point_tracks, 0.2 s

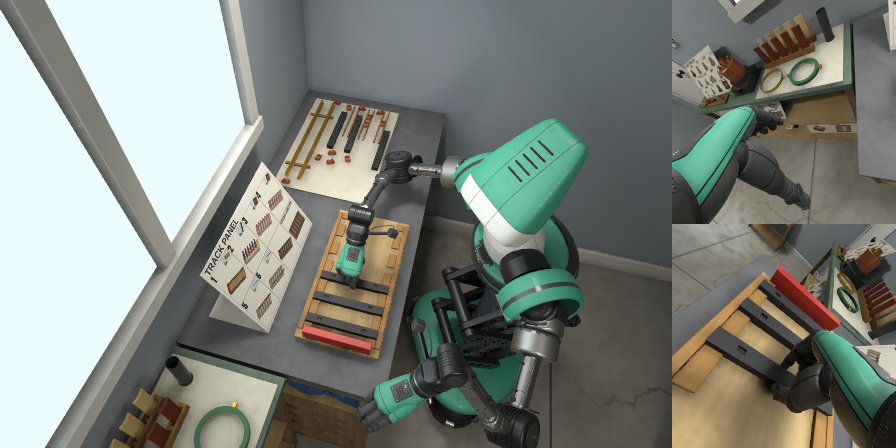R 57 176 1384, -1 62 79, -28 76 -59, 10, tips 15 31 124, 15 65 125, 7 45 63, -10 42 56, -22 42 51. L 111 394 981, -1 60 80, 95 -24 19, 96, tips 15 12 123, 21 -106 124, 4 -106 125, -13 -107 122, -28 -104 102. Base. Camera 2046, 0 -60 -80
0: (355.0, 258.5, 1.290)
1: (354.6, 276.0, 1.393)
2: (352.2, 283.9, 1.375)
3: (0.015, 0.031, 0.124)
4: (0.015, 0.065, 0.125)
5: (0.007, 0.045, 0.063)
6: (-0.010, 0.042, 0.056)
7: (-0.022, 0.042, 0.051)
10: (391.6, 385.5, 0.885)
11: (409.9, 394.0, 0.992)
12: (360.8, 410.6, 0.970)
13: (0.015, 0.012, 0.123)
14: (0.021, -0.106, 0.124)
15: (0.004, -0.106, 0.125)
16: (-0.013, -0.107, 0.122)
17: (-0.028, -0.104, 0.102)
base: (0.000, 0.000, 0.000)

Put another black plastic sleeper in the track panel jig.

0: (354.7, 259.7, 1.288)
1: (354.1, 277.5, 1.390)
2: (352.4, 283.0, 1.379)
3: (0.016, 0.043, 0.120)
4: (0.017, 0.051, 0.121)
6: (-0.010, 0.041, 0.057)
7: (-0.021, 0.042, 0.050)
10: (391.9, 385.0, 0.885)
11: (410.1, 393.6, 0.992)
12: (361.0, 410.2, 0.970)
